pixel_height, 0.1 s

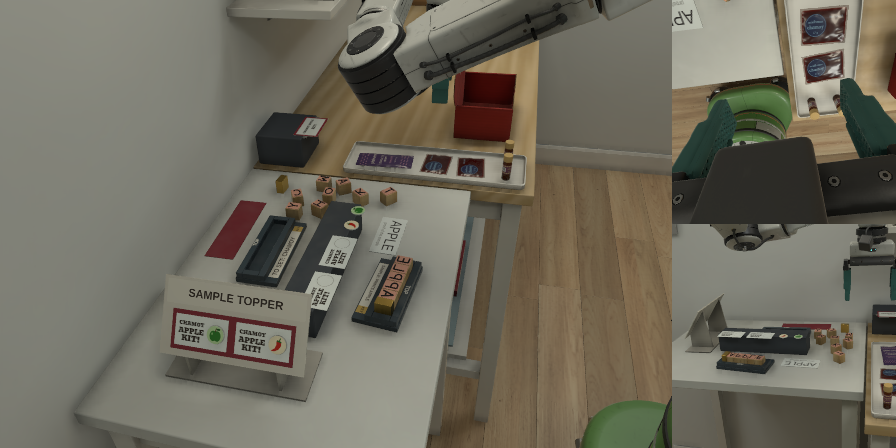R 175 474 1061, 0 100 0, 22 0 97, 94. Base. Camera 700, -3 60 80, 100 6 0

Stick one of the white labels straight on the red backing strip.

R437092220494511502460
